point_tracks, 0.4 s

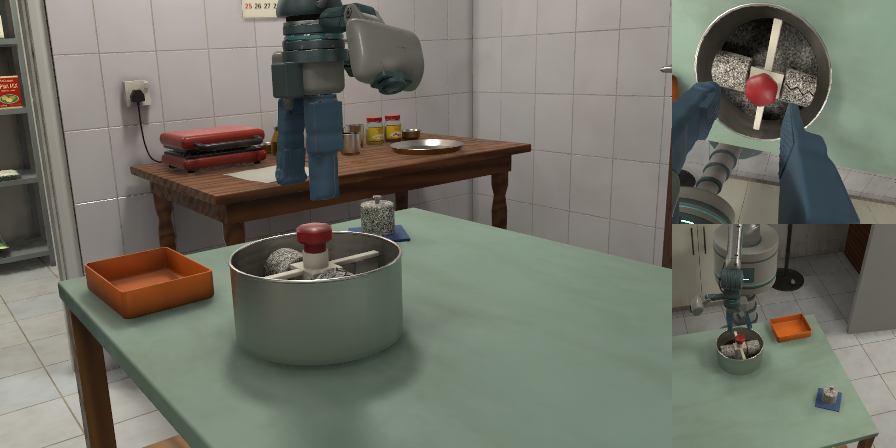R -16 -40 746, 5 97 23, 52 17 -83, 62. Camera 1101, -5 -97 -24
0: (315.0, 74.7, 0.719)
1: (302.7, 182.0, 0.781)
2: (340.7, 191.7, 0.712)

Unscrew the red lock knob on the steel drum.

0: (316.5, 78.2, 0.722)
1: (305.7, 184.0, 0.787)
2: (340.8, 194.9, 0.717)
